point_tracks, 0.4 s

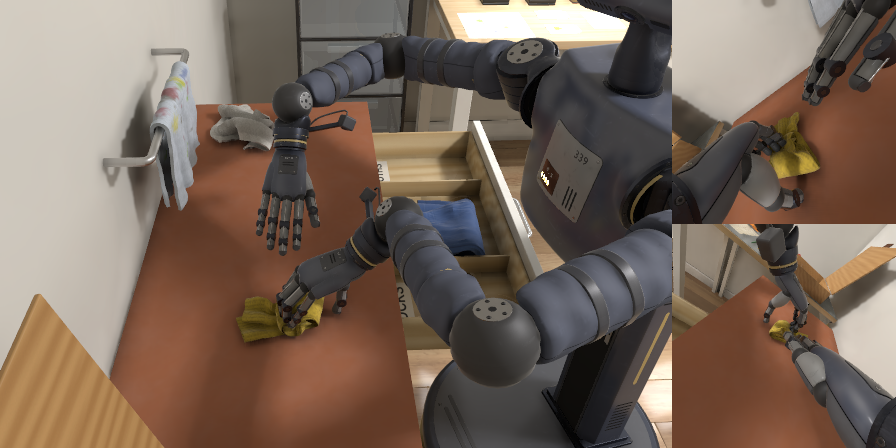R -72 1 1184, 0 82 58, -7 58 -81, 30, tips 55 104 74, 27 144 97, 4 153 102, -18 145 97, -40 123 85. L -38 140 1060, -14 79 60, 97 -1 25, 66, tips 15 -6 124, 21 -87 126, 5 -87 125, -12 -88 121, -27 -90 109. Base. Camera 1550, 0 -77 -63
0: (293.7, 167.3, 1.115)
1: (297.6, 216.0, 1.205)
2: (294.3, 231.4, 1.164)
3: (0.055, 0.104, 0.074)
4: (0.027, 0.144, 0.097)
5: (0.004, 0.153, 0.102)
6: (-0.018, 0.145, 0.097)
7: (-0.040, 0.123, 0.085)
10: (321.7, 252.4, 0.988)
11: (337.3, 306.3, 1.071)
12: (286.5, 308.5, 1.049)
13: (0.015, -0.006, 0.124)
14: (0.021, -0.087, 0.126)
15: (0.005, -0.087, 0.125)
16: (-0.012, -0.088, 0.121)
17: (-0.027, -0.090, 0.109)
base: (0.000, 0.000, 0.000)

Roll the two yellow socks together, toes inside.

0: (293.6, 167.3, 1.115)
1: (297.6, 216.0, 1.205)
2: (294.2, 231.4, 1.164)
4: (0.027, 0.143, 0.097)
6: (-0.017, 0.144, 0.098)
10: (320.9, 253.2, 0.988)
11: (326.8, 307.4, 1.067)
12: (294.3, 308.8, 1.053)
13: (0.015, -0.023, 0.124)
14: (0.021, -0.069, 0.125)
15: (0.004, -0.069, 0.125)
16: (-0.012, -0.069, 0.121)
17: (-0.027, -0.072, 0.109)
